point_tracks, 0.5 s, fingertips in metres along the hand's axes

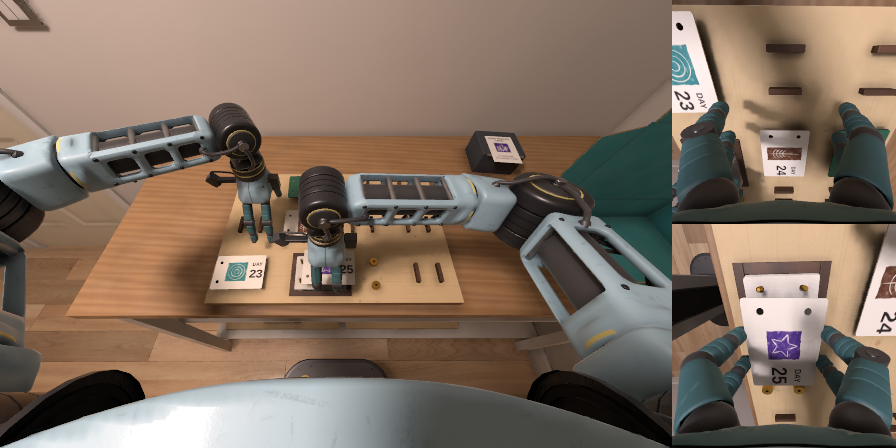R -16 89 511, 1 56 83, 1 -83 56, 73, tips 19 -44 131, 19 44 131, -19 44 131, -19 -45 131. L -163 -25 570, -1 56 83, 0 -83 56, 112, tips 19 65 131, 19 -66 131, -19 -66 131, -19 65 131. Base. Head 0 56. Camera 535, 0 -56 -83
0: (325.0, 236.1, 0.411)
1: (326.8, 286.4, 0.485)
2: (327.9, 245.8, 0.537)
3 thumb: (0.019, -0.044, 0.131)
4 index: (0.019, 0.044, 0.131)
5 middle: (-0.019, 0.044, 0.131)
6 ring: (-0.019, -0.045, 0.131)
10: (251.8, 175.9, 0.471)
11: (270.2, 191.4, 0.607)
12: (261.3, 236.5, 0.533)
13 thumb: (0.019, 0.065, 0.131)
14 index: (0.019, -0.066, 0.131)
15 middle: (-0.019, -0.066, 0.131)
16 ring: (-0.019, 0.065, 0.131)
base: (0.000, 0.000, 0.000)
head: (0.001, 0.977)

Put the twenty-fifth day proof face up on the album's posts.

0: (325.3, 236.3, 0.413)
1: (326.8, 282.8, 0.491)
2: (327.7, 248.8, 0.534)
3 thumb: (0.019, -0.035, 0.131)
4 index: (0.019, 0.030, 0.131)
5 middle: (-0.019, 0.030, 0.131)
6 ring: (-0.019, -0.031, 0.131)
10: (252.0, 175.9, 0.471)
11: (270.3, 191.4, 0.607)
12: (261.5, 236.5, 0.533)
13 thumb: (0.019, 0.066, 0.131)
15 middle: (-0.019, -0.065, 0.131)
16 ring: (-0.019, 0.066, 0.131)
